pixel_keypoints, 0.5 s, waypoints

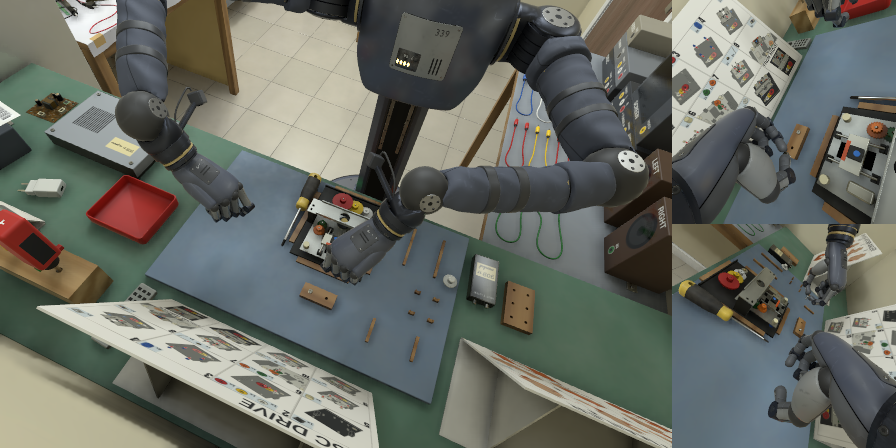R -212 -29 706, -10 54 84, 91 39 -14, 17, tips 17 25 107, 17 70 108, 6 43 74, -10 40 66, -21 39 60. L 15 81 680, -10 54 84, 87 -36 34, 0, tips 18 -35 106, 19 -54 108, 7 -44 66, -10 -41 59, -21 -41 54. Camera 708, 10 -53 -84

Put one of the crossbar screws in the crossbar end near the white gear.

R381416500382470500400483499t500500500m500500500r500500500l500501499 L550453596541507579532505588t501493496i501506496m500499497r499498496l500499497
